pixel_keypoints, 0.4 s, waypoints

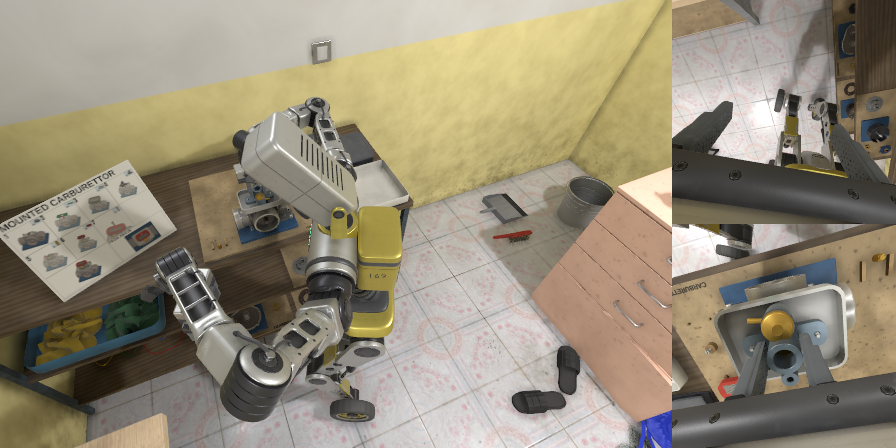R -274 -114 1249, 1 65 76, -93 29 -23, 35. L -302 217 844, 1 65 76, 5 -76 64, 110. Base. Camera 1057, -1 -65 -76

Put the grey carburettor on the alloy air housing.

R416412502425450499419452506 L356597499 B500500500
